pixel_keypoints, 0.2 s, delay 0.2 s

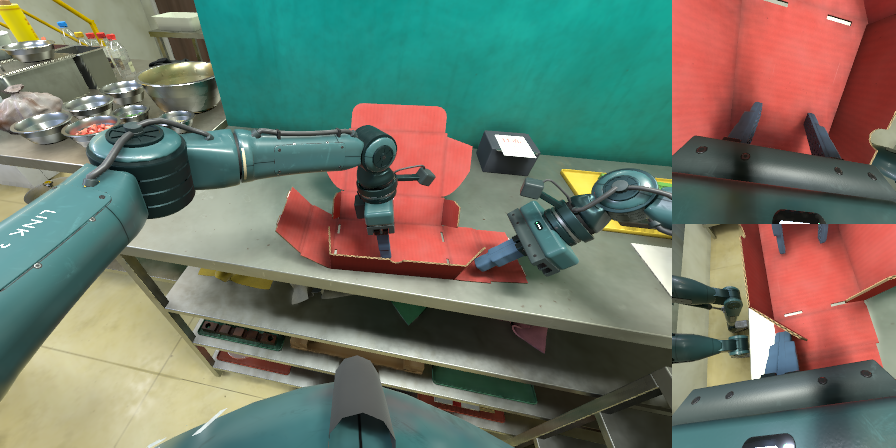R 267 70 506, -62 52 59, 11 -69 72, 0. L 102 33 577, 22 72 65, -12 69 -72, 60. Base. Head 4 44. Camera 438, 0 -72 -69

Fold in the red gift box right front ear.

R675490530612547528610535527 L540461515
